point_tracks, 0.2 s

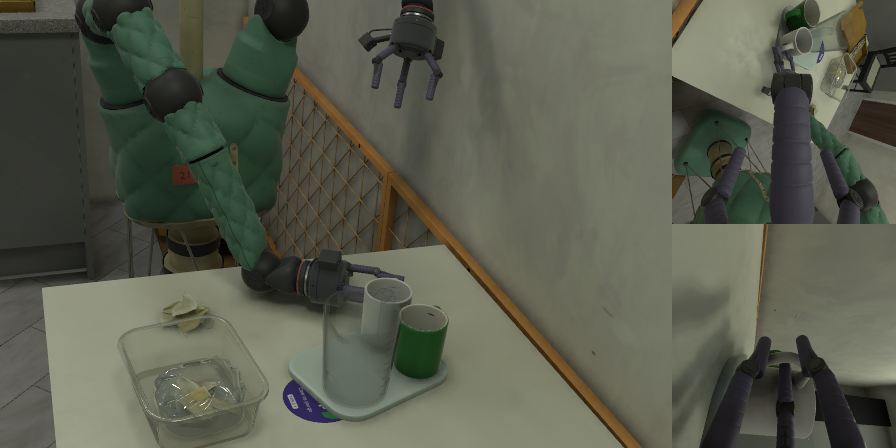R 103 118 1518, 97 14 -21, 20 -93 32, 32. L 118 -229 1589, -21 97 -16, 3 -15 -99, 102. Camera 867, 8 -88 -47
0: (327.4, 280.4, 1.543)
1: (391.0, 305.0, 1.510)
2: (396.4, 276.4, 1.526)
10: (411.9, 36.9, 1.608)
11: (402.8, 87.7, 1.529)
12: (395.9, 107.5, 1.649)

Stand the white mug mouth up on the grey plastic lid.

0: (319.4, 277.3, 1.545)
1: (382.8, 301.8, 1.511)
2: (388.2, 273.3, 1.528)
10: (411.9, 36.9, 1.608)
11: (402.9, 87.7, 1.529)
12: (396.0, 107.5, 1.649)
